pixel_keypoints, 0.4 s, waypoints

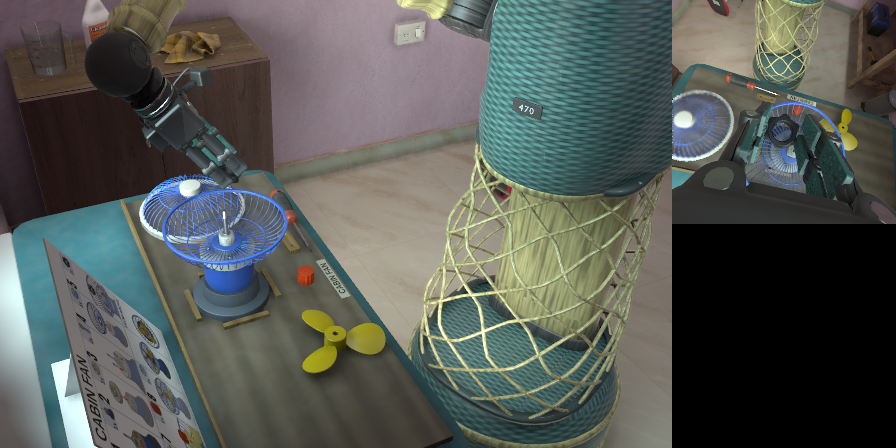R -176 -96 1163, 51 52 69, 42 54 -73, 41. Camera 864, 2 -81 -59

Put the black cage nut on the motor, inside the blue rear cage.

R339391459374440469394461481
